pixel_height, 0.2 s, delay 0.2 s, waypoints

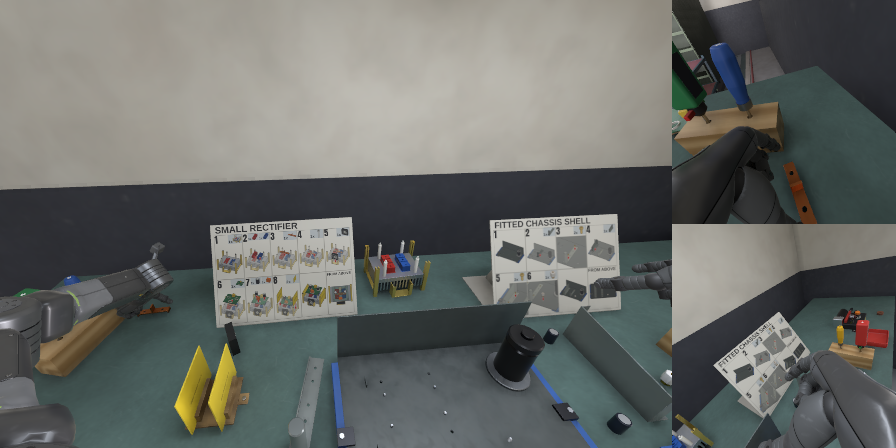R 449 276 311, -27 64 72, 93 0 36, 54, tips 15 0 124, 15 94 125, 6 44 74, -10 40 66, -21 39 59. L -570 606 562, -8 91 41, 98 0 18, 72, tips 15 12 123, 15 -106 124, 7 -44 74, -10 -40 66, -22 -39 60. Base. Head 24 31. Camera 657, 0 51 86, 100 0 0

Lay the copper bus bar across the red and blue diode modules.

R625274381500500500501t500500500m500500500r500500499l500500500 L150307029500500500499t500499501i500500500m500500499r500500500l501499499 B500500500
